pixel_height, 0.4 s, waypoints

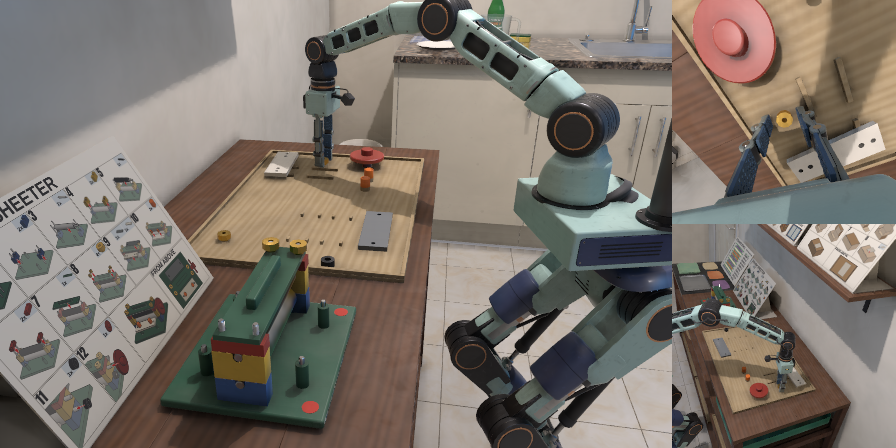R -37 515 1495, -1 100 0, -37 0 -93, 44. Base. Camera 548, 0 44 90, 100 1 0

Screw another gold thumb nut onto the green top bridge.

R323155033500500500468 B500500500
